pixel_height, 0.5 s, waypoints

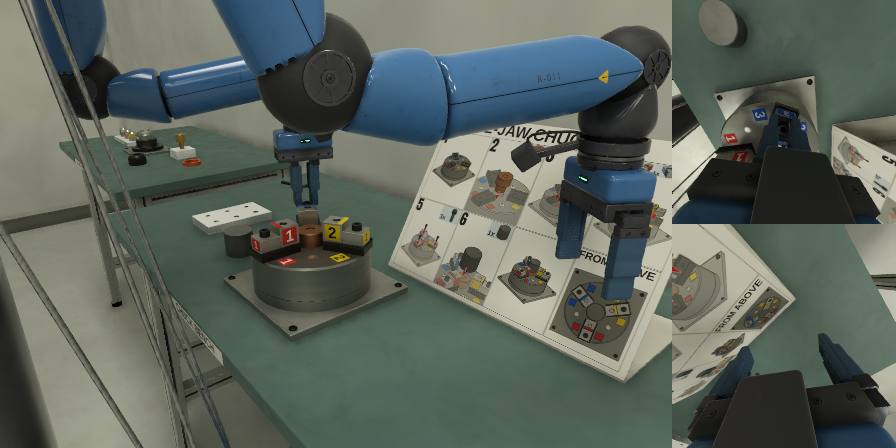R 289 256 508, 0 100 0, 5 0 -100, 94. L -63 262 827, 0 100 0, 96 0 27, 18. Base. Camera 398, -1 35 93, 100 3 0

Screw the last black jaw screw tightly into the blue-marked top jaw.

R589266143500500500500 L304196136500455501482 B499500500
